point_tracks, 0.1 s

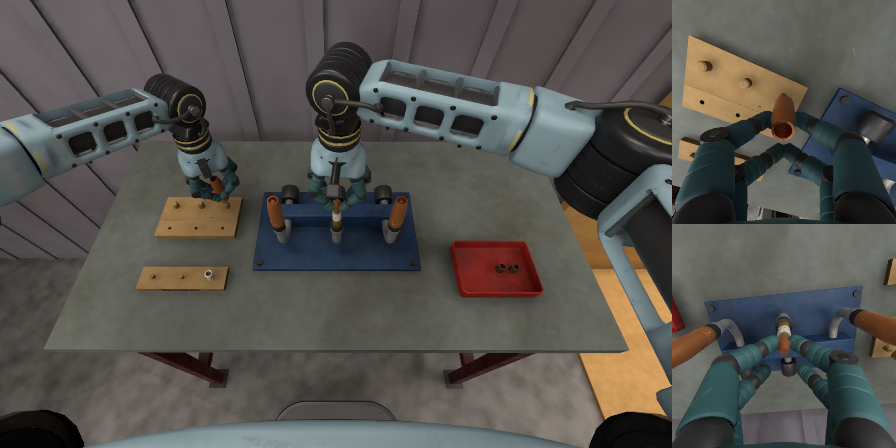R 4 -48 566, -1 55 84, -100 -8 4, 5, tips 18 -10 130, 19 11 131, -19 23 132, -19 -23 132. L -250 -71 686, 0 55 84, 92 -32 21, 16, tips 19 16 129, 19 -17 130, -19 -5 126, -19 5 126. Base. Head 0 57. Camera 632, 0 -55 -84
0: (338.1, 144.7, 0.466)
1: (344.1, 196.4, 0.566)
2: (329.9, 195.3, 0.567)
3: (0.018, -0.010, 0.130)
4: (0.019, 0.011, 0.131)
5: (-0.019, 0.023, 0.132)
6: (-0.019, -0.023, 0.132)
10: (197.8, 148.1, 0.586)
11: (226.3, 187.3, 0.690)
12: (209.5, 192.4, 0.682)
13: (0.019, 0.016, 0.129)
14: (0.019, -0.017, 0.130)
15: (-0.019, -0.005, 0.126)
16: (-0.019, 0.005, 0.126)
base: (0.000, 0.000, 0.000)
head: (0.003, 0.990)

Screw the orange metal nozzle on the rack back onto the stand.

0: (338.3, 144.4, 0.465)
1: (342.8, 196.1, 0.565)
2: (331.5, 195.2, 0.566)
3: (0.018, 0.008, 0.122)
4: (0.019, -0.019, 0.112)
5: (-0.019, 0.022, 0.132)
6: (-0.019, -0.022, 0.132)
10: (196.6, 146.5, 0.580)
11: (222.1, 187.3, 0.683)
12: (212.2, 190.3, 0.679)
13: (0.019, -0.012, 0.115)
14: (0.019, 0.025, 0.101)
15: (-0.019, 0.022, 0.106)
16: (-0.019, -0.022, 0.106)
